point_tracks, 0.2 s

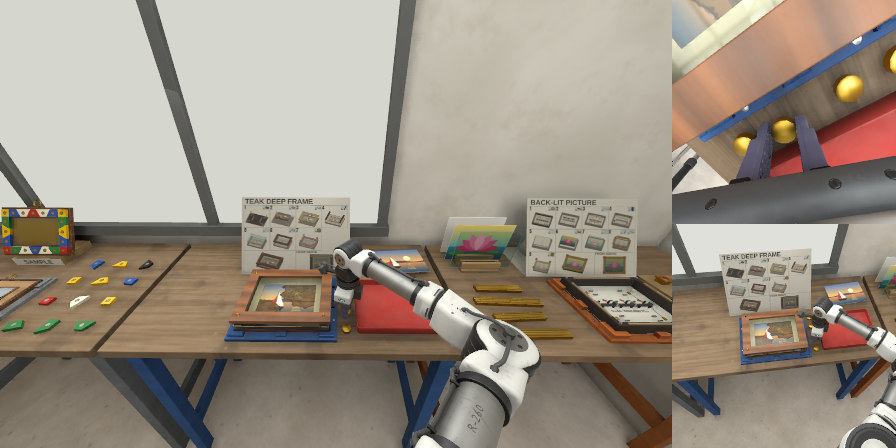R 33 273 743, 0 86 51, 32 -48 81, 26. Base. Camera 629, 0 -86 -51
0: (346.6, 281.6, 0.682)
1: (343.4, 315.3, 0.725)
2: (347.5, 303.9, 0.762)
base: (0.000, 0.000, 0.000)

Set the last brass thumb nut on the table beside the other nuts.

0: (346.4, 284.3, 0.688)
1: (342.7, 319.2, 0.725)
2: (348.0, 304.9, 0.772)
